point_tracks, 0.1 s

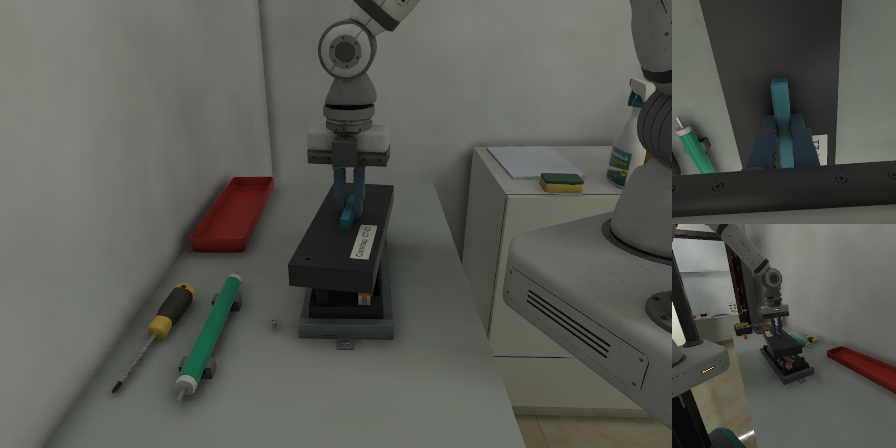R 21 -24 726, 2 91 42, 98 7 -19, 13. Base. Camera 422, -2 -90 -43
0: (348.1, 126.8, 0.676)
1: (337.9, 206.0, 0.729)
2: (359.9, 207.3, 0.723)
base: (0.000, 0.000, 0.000)

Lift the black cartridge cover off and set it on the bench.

0: (351.4, 130.9, 0.617)
1: (346.0, 216.2, 0.672)
2: (358.9, 218.9, 0.662)
